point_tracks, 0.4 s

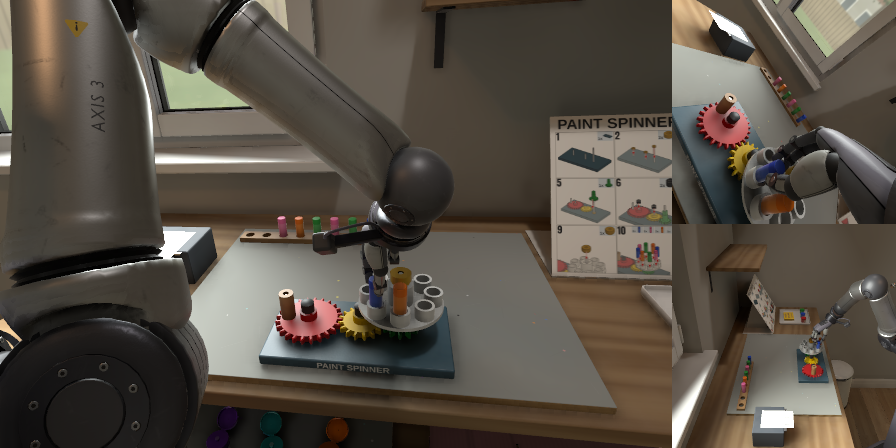R 53 76 531, 4 88 48, -10 -47 88, 11, tips 12 28 105, 20 53 105, 5 50 105, -8 35 49. Base. Camera 435, -6 -90 -43
0: (377.0, 198.0, 0.473)
1: (378.1, 288.4, 0.517)
2: (373.5, 274.1, 0.544)
3: (0.012, 0.028, 0.105)
4: (0.020, 0.053, 0.105)
5: (0.005, 0.050, 0.105)
6: (-0.008, 0.035, 0.049)
base: (0.000, 0.000, 0.000)

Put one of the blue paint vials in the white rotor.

0: (376.9, 197.9, 0.473)
1: (378.0, 288.4, 0.517)
2: (373.5, 274.1, 0.544)
3: (0.012, 0.027, 0.105)
4: (0.020, 0.054, 0.105)
5: (0.004, 0.052, 0.105)
